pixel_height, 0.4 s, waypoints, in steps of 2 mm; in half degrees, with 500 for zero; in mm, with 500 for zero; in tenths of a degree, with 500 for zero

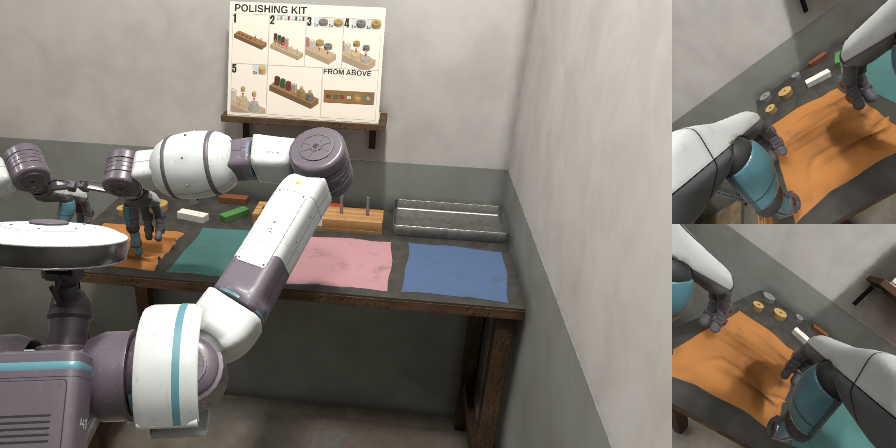R -456 719 1404, 0 100 -1, 12 1 99, 65, tips 21 15 153, 30 101 154, 5 101 154. L -639 724 1435, 0 100 -1, -12 -1 -99, 65, tips 21 -15 154, 30 -101 155, 6 -101 155. Base. Camera 1582, 1 43 91, 100 -3 0

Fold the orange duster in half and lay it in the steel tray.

R156229429500500500501t500500500i500500500m500499500 L089225426500500500501t500500500i500500500m500500500
